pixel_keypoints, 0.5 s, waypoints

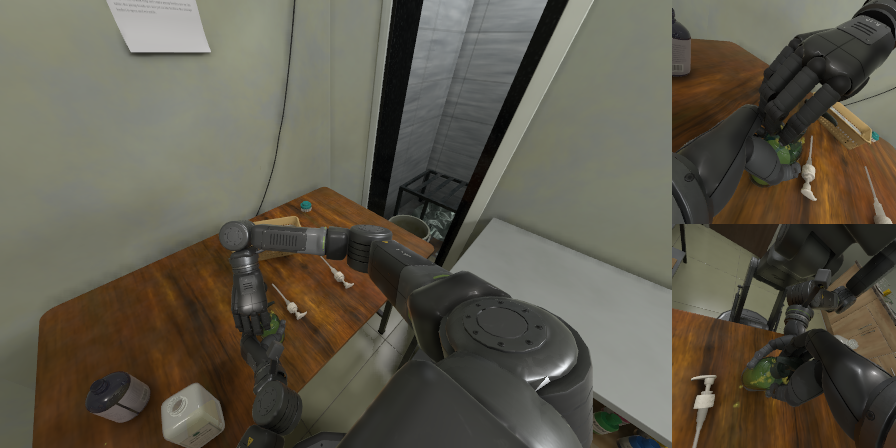R -184 237 576, -1 78 63, 29 61 -74, 40, tips 15 19 124, 21 74 126, 4 74 125, -12 75 121, -28 77 109. L -181 270 615, 14 -24 96, 99 12 -12, 45, tips 17 -14 124, 21 -72 125, 5 -76 125, -12 -78 122, -27 -88 110. Base. Head -42 38. Camera 674, 1 -78 -63

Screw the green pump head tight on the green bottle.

R418594501427625490428647512t500511500i500492500m500494500r500489500l500489500 L411697501442647502425643499t499471494i500518495m499509498r500503500l500499500 B500500500
